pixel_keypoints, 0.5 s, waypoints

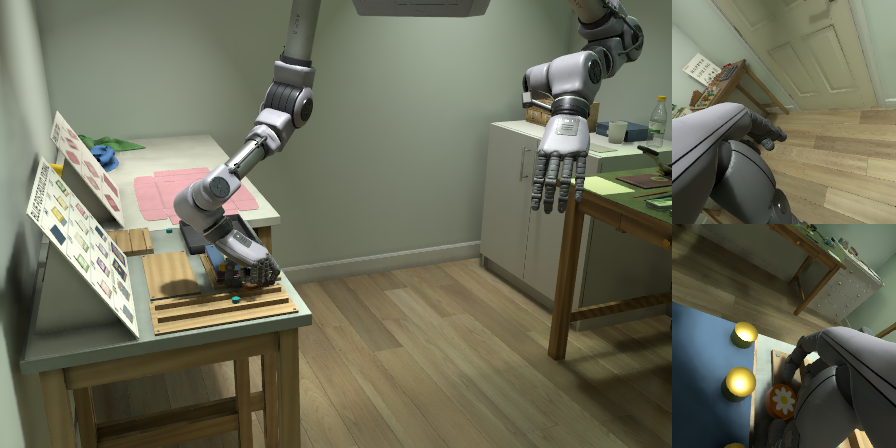R -180 139 1388, 0 94 34, 100 4 -9, 24, tips 15 19 108, 23 74 110, 5 44 74, -11 40 66, -27 38 59. L 368 -50 1125, 0 94 33, 42 -30 85, 96, tips 15 12 123, 26 -105 124, 5 -106 125, -16 -106 122, -40 -102 103. Base. Camera 595, 0 -94 -33

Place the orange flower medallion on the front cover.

R413519499408595500424596500t500506500i499495500m500500499r500500499l500500499 L717354500 B500500500
